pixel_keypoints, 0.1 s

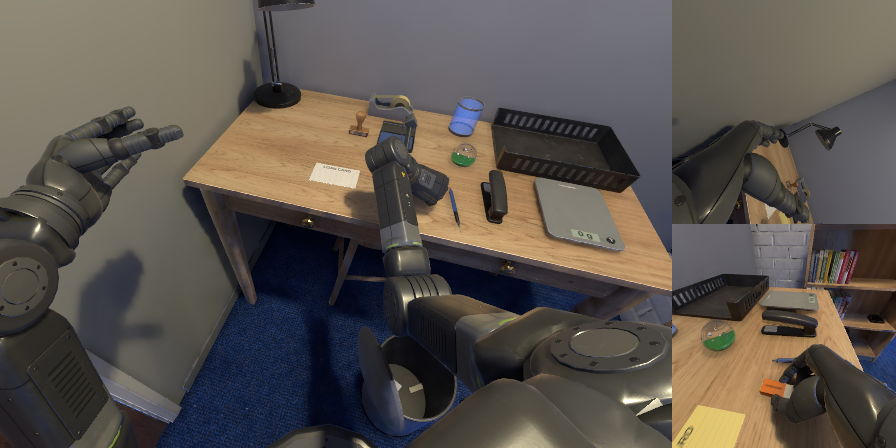R 244 -93 807, 19 13 97, 92 32 -22, 8, tips 16 30 124, 15 63 125, 6 44 69, -10 40 61, -21 40 55. L -225 -118 368, 62 -60 51, 77 33 -54, 96, tips 15 12 123, 21 -106 124, 4 -106 125, -13 -107 122, -28 -104 102. Camera 1313, 5 -65 -76

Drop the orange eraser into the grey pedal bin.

R599418481589438483596441485t499504499i501496499m500500498r500500498l500500499 L202430500
